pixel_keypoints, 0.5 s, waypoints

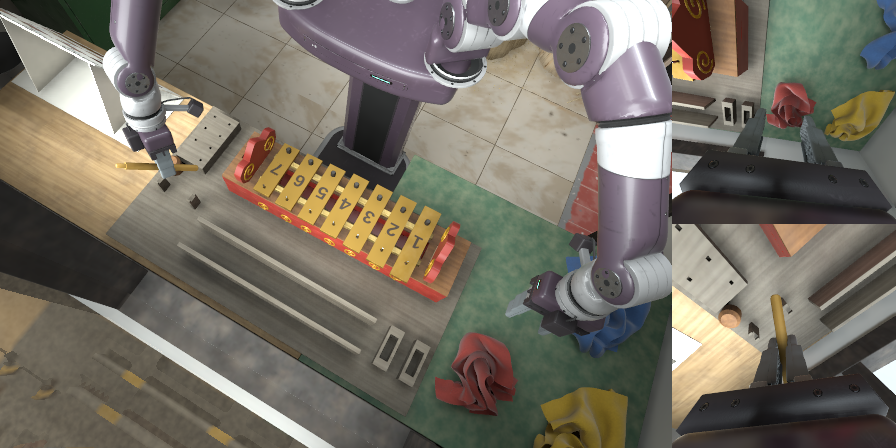R -355 -117 822, -9 58 81, 57 69 -44, 12. L 330 159 673, -10 43 90, 87 48 -13, 50. Base. Camera 1675, 5 -35 -93

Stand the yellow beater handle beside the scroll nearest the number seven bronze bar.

R363291540349370489357376503 L736610500 B500500500
